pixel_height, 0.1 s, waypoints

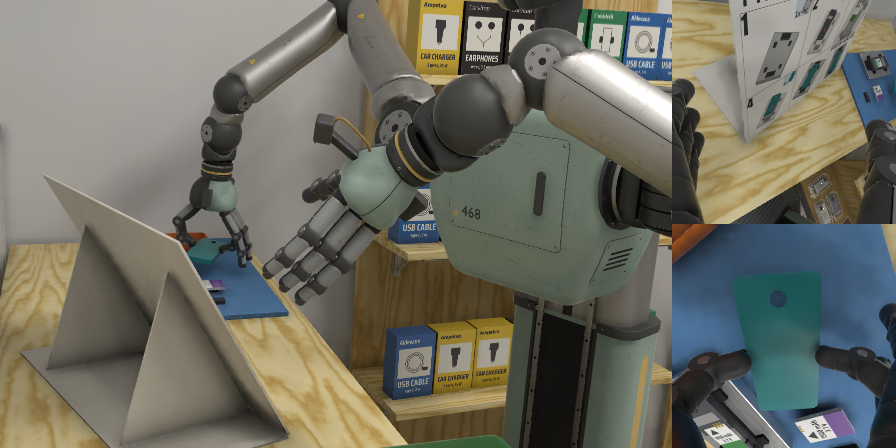R -230 441 1577, -11 99 5, 98 12 -14, 45, tips 0 -33 129, 23 77 145, 0 30 131, -23 78 145. L -24 224 882, -68 63 38, 11 -43 90, 126, tips 0 76 145, 23 -74 147, 0 -74 147, -23 -74 147. Base. Camera 493, 1 23 97, 100 -5 0

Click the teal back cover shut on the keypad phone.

R173249063508474514485t500506498i500500500m500490496r500500500 L302233269500500500500 B500500500
